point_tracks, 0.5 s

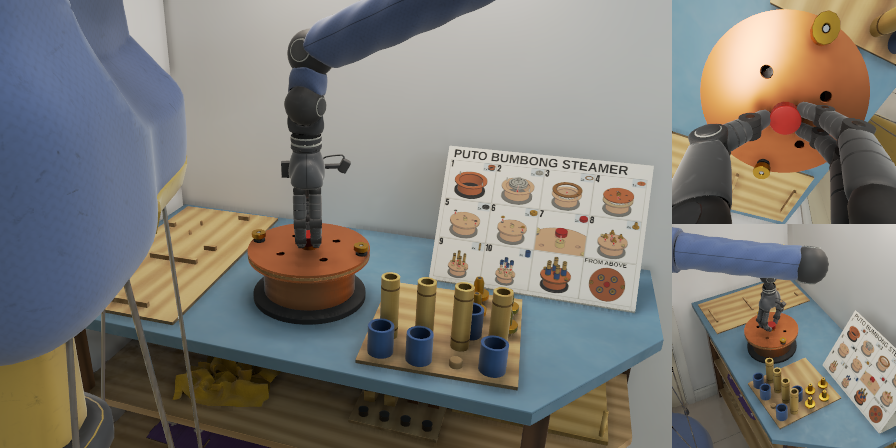R -56 18 1336, 1 92 40, 3 40 -92, 31, tips 0 -28 176, 15 26 178, -15 26 178. Base. Camera 696, 0 -92 -40
0: (306.2, 176.1, 1.288)
1: (307.7, 226.8, 1.359)
2: (307.5, 237.2, 1.313)
3: (0.000, -0.028, 0.176)
4: (0.015, 0.026, 0.178)
5: (-0.015, 0.026, 0.178)
base: (0.000, 0.000, 0.000)

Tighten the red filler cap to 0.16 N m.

0: (307.2, 175.9, 1.288)
1: (316.0, 229.6, 1.345)
2: (301.1, 234.0, 1.326)
3: (0.000, -0.006, 0.168)
4: (0.015, 0.008, 0.172)
5: (-0.015, 0.008, 0.172)
